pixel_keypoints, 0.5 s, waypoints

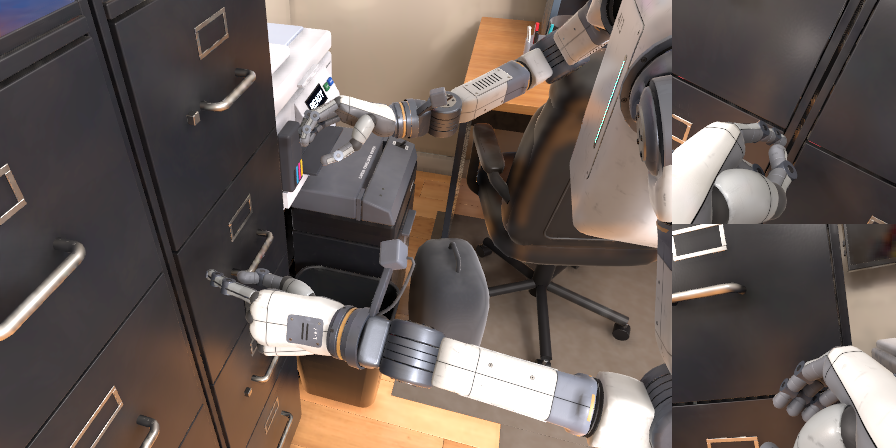R -30 -123 865, -70 70 -11, -71 -71 3, 31, tips 15 25 124, 21 70 125, 4 71 125, -12 73 122, -27 75 109. L -94 74 678, -41 -25 88, 91 -3 42, 0, tips 33 -78 95, 29 -110 121, 5 -41 64, -10 -38 59, -22 -37 54. Camera 762, -1 -76 -64

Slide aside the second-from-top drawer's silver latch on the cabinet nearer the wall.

R500431447460514523436481504t500497501i500502500m500501501r500500500l500500500 L446639664437628650424624656t500499499i500500500m500500501r501500500l500500501
